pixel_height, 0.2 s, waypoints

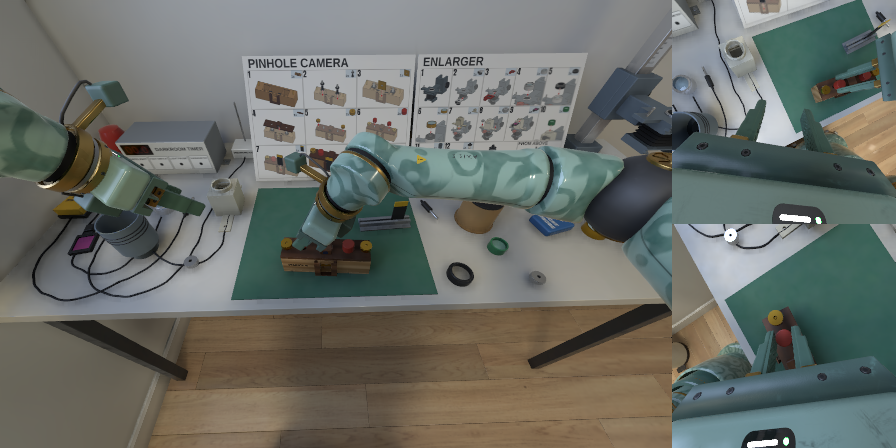R -62 386 302, -48 86 15, 29 0 96, 22. L -236 279 291, 30 84 45, 83 0 -56, 49. Base. Head 2 49. Camera 472, 0 76 66, 100 0 0

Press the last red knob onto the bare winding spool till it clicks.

R302240075499499500479 L182199193500501500500 B500500500 E501500
